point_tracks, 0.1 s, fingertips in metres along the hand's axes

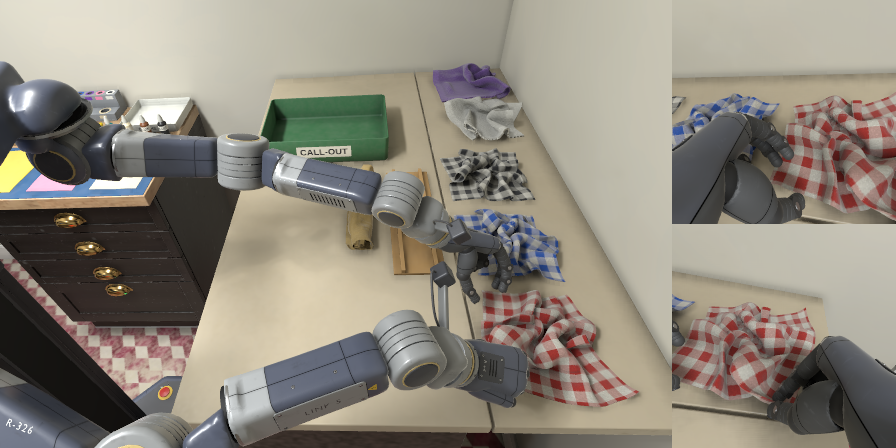R 236 212 636, 20 34 92, 96 12 -26, 0, tips 16 38 126, 17 52 126, 6 45 63, -10 43 55, -22 42 51. L 258 113 712, 27 91 32, -89 36 -26, 36, tips 15 -22 124, 24 -73 125, 6 -74 125, -10 -40 66, -21 -39 59. Base. Camera 641, -7 -72 -70
0: (501.7, 358.0, 0.526)
1: (482.0, 359.9, 0.639)
2: (495.8, 362.6, 0.634)
3 thumb: (0.016, 0.038, 0.126)
4 index: (0.017, 0.052, 0.126)
5 middle: (0.006, 0.045, 0.063)
6 ring: (-0.010, 0.043, 0.055)
7 little: (-0.022, 0.042, 0.051)
10: (473.8, 225.6, 0.673)
11: (472.2, 295.5, 0.705)
12: (498.4, 282.3, 0.719)
13 thumb: (0.015, -0.022, 0.124)
14 index: (0.024, -0.073, 0.125)
15 middle: (0.006, -0.074, 0.125)
16 ring: (-0.010, -0.040, 0.066)
17 little: (-0.021, -0.039, 0.059)
base: (0.000, 0.000, 0.000)

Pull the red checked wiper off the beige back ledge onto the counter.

0: (501.8, 358.0, 0.526)
1: (482.1, 359.9, 0.639)
2: (495.8, 362.5, 0.634)
3 thumb: (0.017, 0.062, 0.116)
4 index: (0.021, 0.031, 0.116)
6 ring: (-0.011, 0.044, 0.055)
7 little: (-0.021, 0.042, 0.051)
10: (473.8, 225.7, 0.673)
11: (471.2, 296.1, 0.704)
12: (499.3, 281.8, 0.720)
13 thumb: (0.015, -0.020, 0.125)
14 index: (0.024, -0.075, 0.126)
15 middle: (0.006, -0.075, 0.126)
17 little: (-0.021, -0.039, 0.060)
